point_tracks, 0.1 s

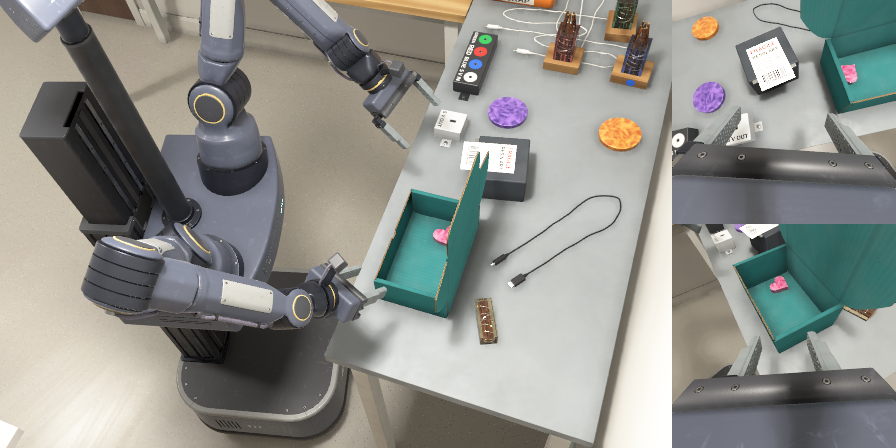R 60 111 1380, 64 -14 75, 68 56 -47, 59. L 177 -219 1549, 69 60 40, -57 79 -21, 110. Base. Camera 2178, -14 -53 -83
0: (325.3, 294.6, 1.290)
1: (352.0, 268.9, 1.399)
2: (381.0, 293.7, 1.362)
10: (380.4, 82.8, 1.502)
11: (400.9, 144.3, 1.536)
12: (434.4, 98.0, 1.563)
base: (0.000, 0.000, 0.000)

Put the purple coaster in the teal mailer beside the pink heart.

0: (325.3, 294.7, 1.290)
1: (352.0, 268.9, 1.399)
2: (381.0, 293.7, 1.362)
10: (398.9, 78.6, 1.520)
11: (422.4, 137.1, 1.562)
12: (448.1, 88.5, 1.593)
